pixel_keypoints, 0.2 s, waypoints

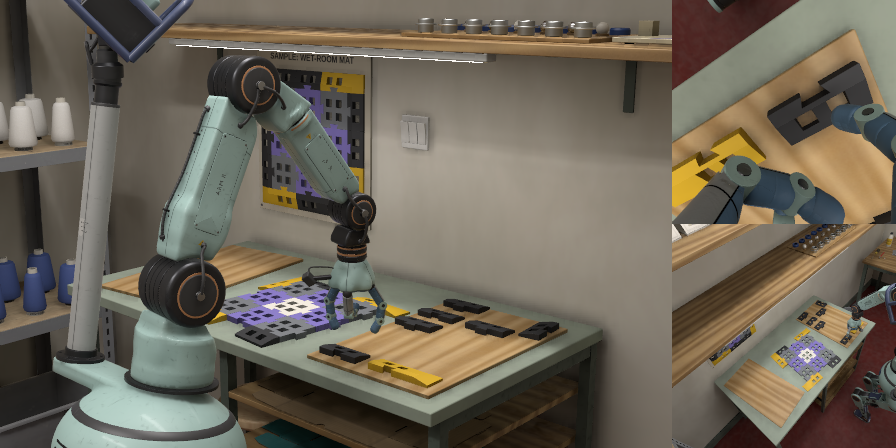R 33 212 2014, 1 96 26, 25 -26 93, 65, tips 0 28 103, 41 23 147, -40 23 147. Base. Camera 749, 0 -97 -23

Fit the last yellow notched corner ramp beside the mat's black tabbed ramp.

R531580487522675488540657482t500500499i500499500m501500500 B500500500
